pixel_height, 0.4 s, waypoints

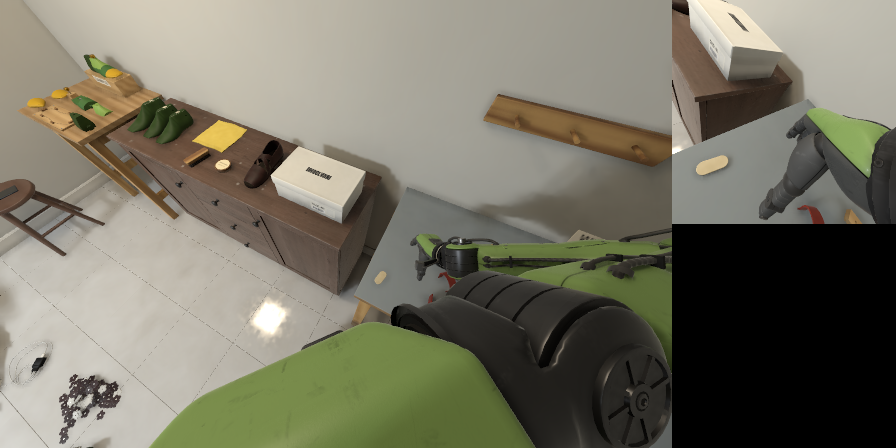R 247 641 275, -4 100 -7, 2 7 100, 71, tips 15 -12 123, 16 103 124, 6 44 74, -10 40 66. Base. Head -22 58. Camera 757, 0 85 53, 100 0 0

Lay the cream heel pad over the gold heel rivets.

R415258116500500500500t500500500i500502499m500500500r501500501 B500500610
